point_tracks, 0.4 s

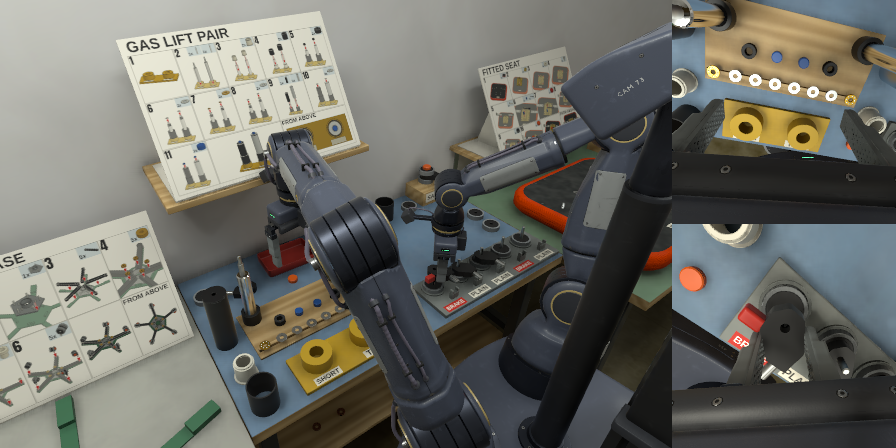R 250 112 1016, 5 82 56, 22 -56 80, 35. L -72 51 896, 4 83 56, 77 -39 51, 110. Base. Camera 1507, -4 -82 -56
0: (445.3, 228.9, 0.949)
1: (440.1, 277.8, 0.994)
2: (440.5, 262.8, 1.038)
10: (295.0, 198.0, 0.829)
11: (324.9, 234.8, 0.929)
12: (274.4, 260.6, 0.863)
base: (0.000, 0.000, 0.000)

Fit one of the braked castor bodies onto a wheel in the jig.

0: (444.5, 235.4, 0.958)
1: (439.4, 282.3, 1.008)
2: (439.8, 269.6, 1.045)
10: (295.2, 198.0, 0.829)
11: (324.9, 234.8, 0.929)
12: (274.5, 260.5, 0.863)
